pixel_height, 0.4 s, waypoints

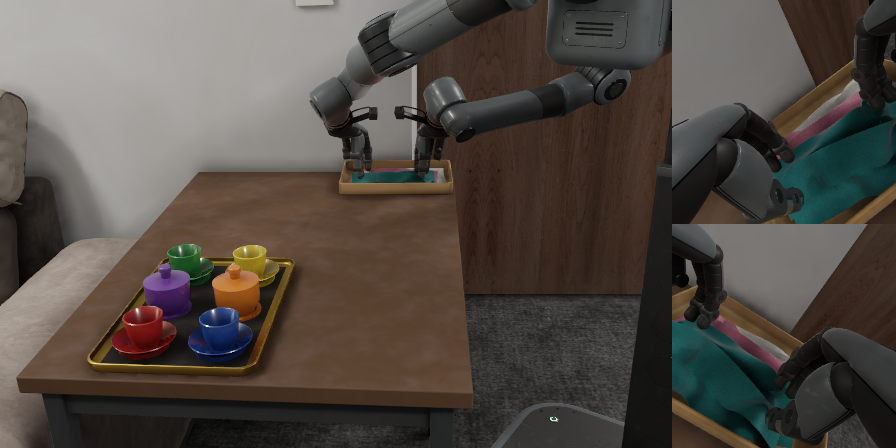R 172 538 1607, -14 99 4, 9 -2 100, 21, tips 17 28 124, 25 66 125, 6 66 125, -13 40 66. L 39 540 1636, 14 99 0, -23 3 -97, 28, tips 17 -25 123, 25 -69 125, 6 -69 125, -13 -40 67. Base. Camera 584, -2 38 92, 100 4 0

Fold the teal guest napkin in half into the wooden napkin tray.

R421173034500500500501t500500500i500500500m500500500r500500500 L362173030500500500501t500501500i500500500m500500500r500499500 B500500500
